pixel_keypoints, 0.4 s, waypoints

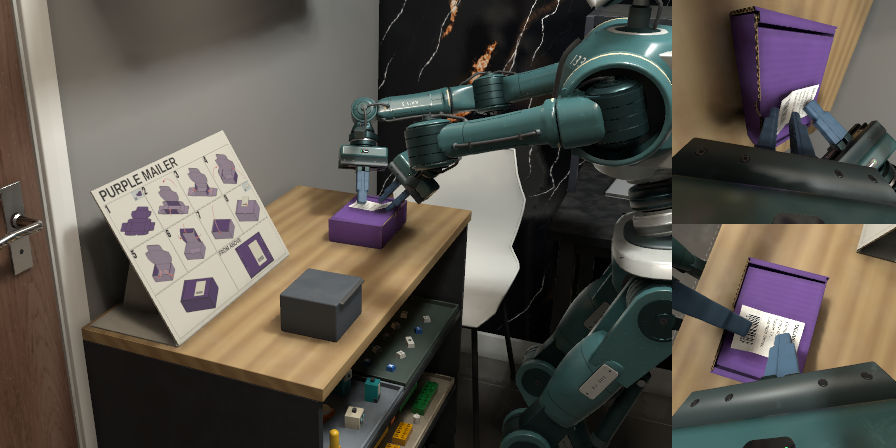R 60 -60 1862, -3 98 -18, -99 -5 -11, 0. L 118 -51 1830, -56 56 61, -62 -77 14, 16. Base. Camera 1489, -1 -93 -37

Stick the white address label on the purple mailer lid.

R526388501529463501520462501 L595413489556452489566471489 B500500500
